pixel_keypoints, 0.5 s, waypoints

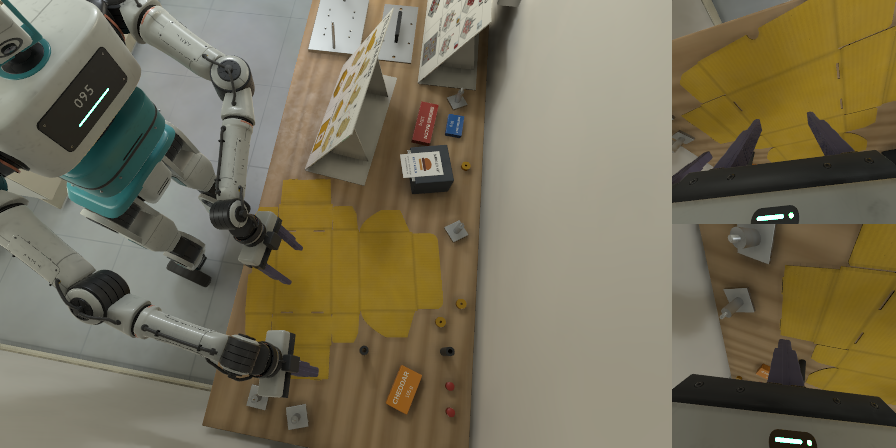R -58 356 897, 47 43 77, 7 -89 45, 0. L -117 104 979, 41 48 78, 27 -88 40, 86. Base. Camera 1815, -4 -34 -94

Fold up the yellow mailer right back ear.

R440707486466716499467703496 L418527499447519506440576513
